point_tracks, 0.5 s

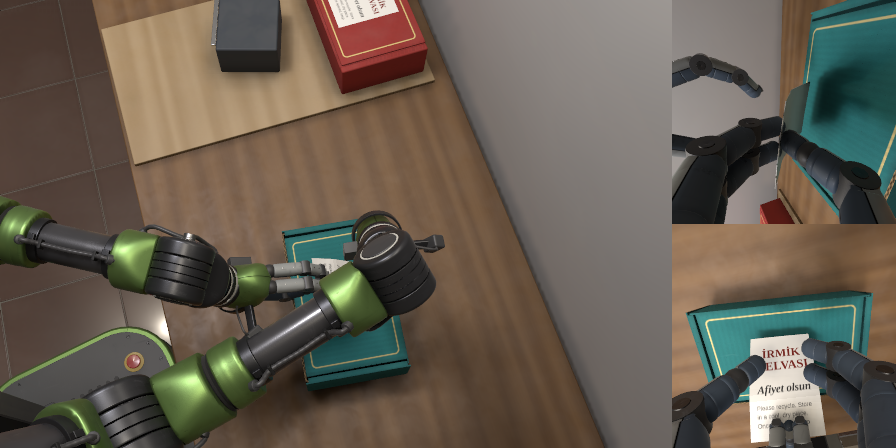R 56 73 1076, 1 37 93, 17 92 -37, 30, tips 0 -24 145, 12 23 146, -12 23 147. L -25 88 1083, 88 1 47, -43 39 81, 0, tips 0 5 144, 12 -8 146, -12 -8 146. Base. Camera 1208, 0 -35 -94
0: (377.8, 244.9, 0.965)
1: (370.6, 257.3, 1.085)
2: (376.9, 289.6, 1.067)
3: (0.000, -0.024, 0.145)
4: (0.012, 0.023, 0.146)
5: (-0.012, 0.023, 0.147)
10: (239.6, 285.9, 1.027)
11: (314.7, 285.7, 1.091)
12: (320.4, 281.3, 1.075)
13: (0.000, 0.005, 0.144)
14: (0.012, -0.008, 0.146)
15: (-0.012, -0.008, 0.146)
base: (0.000, 0.000, 0.000)

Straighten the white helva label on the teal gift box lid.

0: (376.1, 248.4, 0.978)
1: (369.2, 260.2, 1.099)
2: (375.5, 292.4, 1.081)
3: (0.000, -0.024, 0.146)
5: (-0.012, 0.022, 0.147)
10: (248.0, 294.2, 1.059)
11: (320.8, 292.9, 1.122)
12: (326.4, 288.8, 1.106)
13: (0.000, -0.003, 0.141)
14: (0.012, 0.002, 0.142)
15: (-0.012, 0.000, 0.142)
